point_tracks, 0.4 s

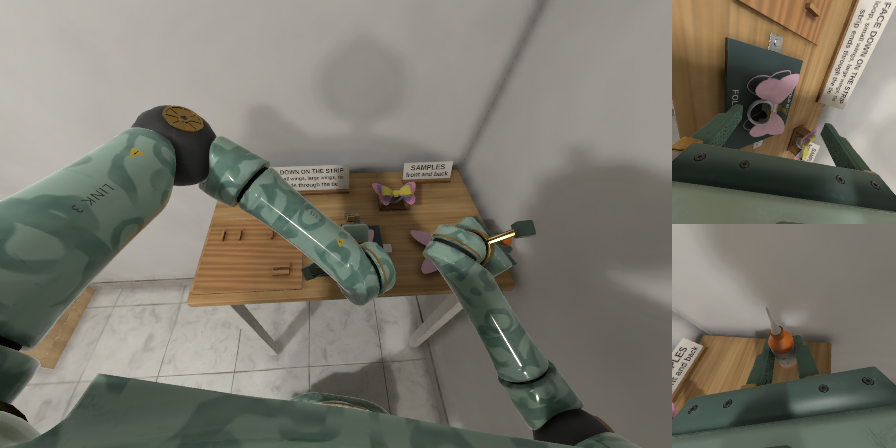R 348 41 544, 77 -2 64, 41 79 -46, 27. L 32 42 577, -3 -14 99, -4 -99 -14, 110. Base. Head 7 53. Camera 559, 0 -60 -80
0: (474.8, 246.4, 0.467)
1: (490.6, 233.2, 0.555)
2: (506.1, 251.5, 0.533)
10: (355.2, 255.8, 0.458)
11: (348.2, 213.1, 0.568)
12: (350.2, 269.4, 0.586)
base: (0.000, 0.000, 0.000)
head: (0.123, 0.927)

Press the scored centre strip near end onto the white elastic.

0: (467.5, 260.4, 0.512)
1: (486.4, 248.2, 0.595)
2: (501.0, 264.2, 0.571)
10: (355.6, 256.4, 0.461)
11: (348.7, 213.8, 0.570)
12: (350.6, 269.9, 0.588)
head: (0.121, 0.926)
